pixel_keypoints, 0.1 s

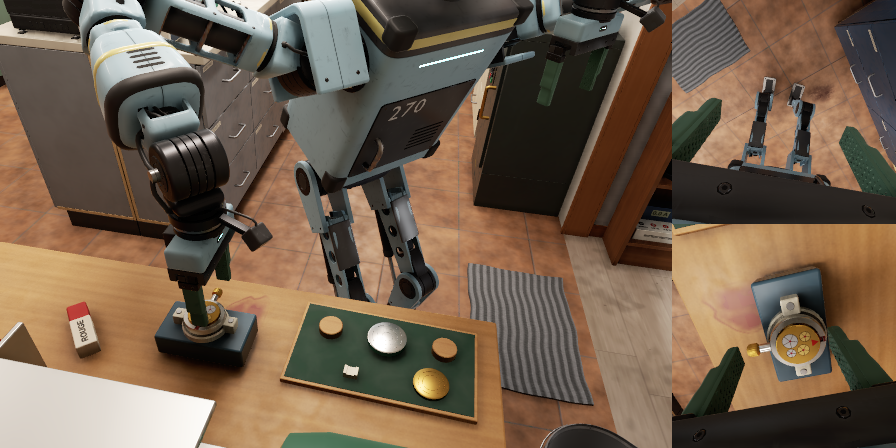R -173 98 690, -3 79 61, -18 60 -78, 78. L 391 -227 835, -3 79 62, -82 34 -47, 110. Base. Camera 600, 3 -79 -62

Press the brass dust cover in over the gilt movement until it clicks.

R401503475417576469401639487 L753188500 B500500500
